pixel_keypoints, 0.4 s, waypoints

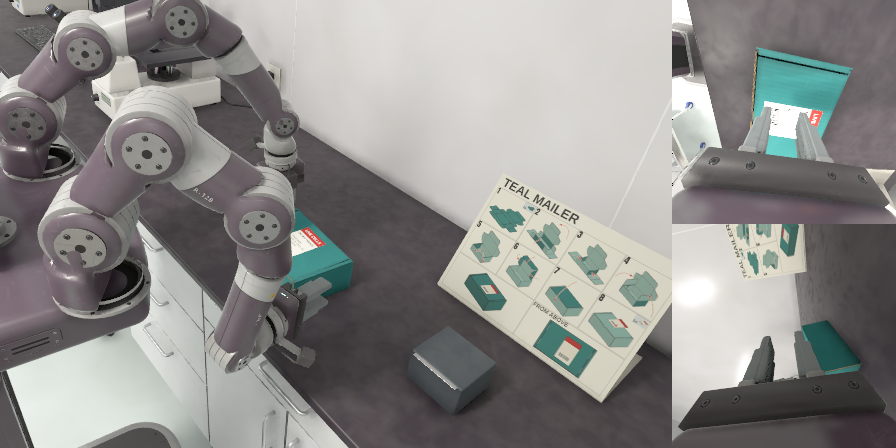R -29 131 1033, 63 -30 72, -18 84 51, 30. L -128 -32 1230, -8 81 58, 82 -28 50, 36. Base. Camera 838, 10 -82 -57

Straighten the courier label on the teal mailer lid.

R439641501486586500481616501 L420368535434430537404443529 B500500500
